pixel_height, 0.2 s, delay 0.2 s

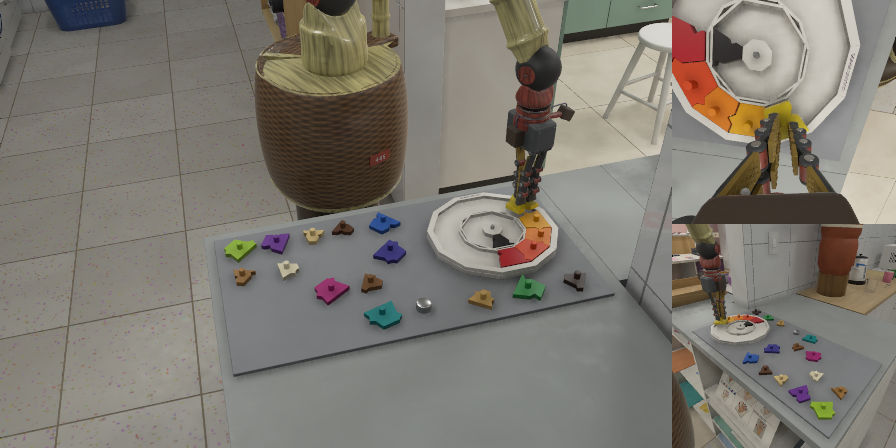R 340 853 1202, 0 100 0, -42 0 91, 10. Base. Camera 922, -3 60 80, 100 6 0

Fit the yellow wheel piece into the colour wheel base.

R522195061500500500497 B500500500
